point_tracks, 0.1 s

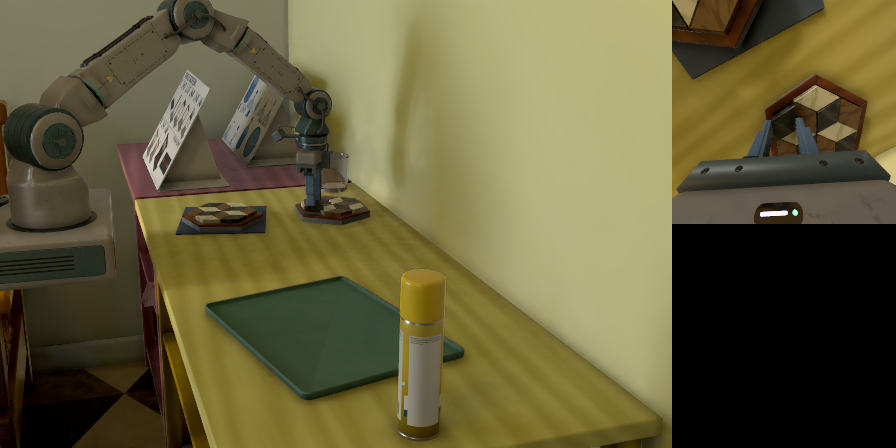R -52 -61 2011, 0 95 31, 27 -30 92, 32. Base. Camera 592, 0 -95 -30
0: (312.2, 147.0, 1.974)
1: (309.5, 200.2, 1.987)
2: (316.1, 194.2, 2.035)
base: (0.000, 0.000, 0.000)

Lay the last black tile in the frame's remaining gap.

0: (312.0, 147.5, 1.974)
1: (311.4, 198.8, 2.001)
2: (314.0, 196.6, 2.020)
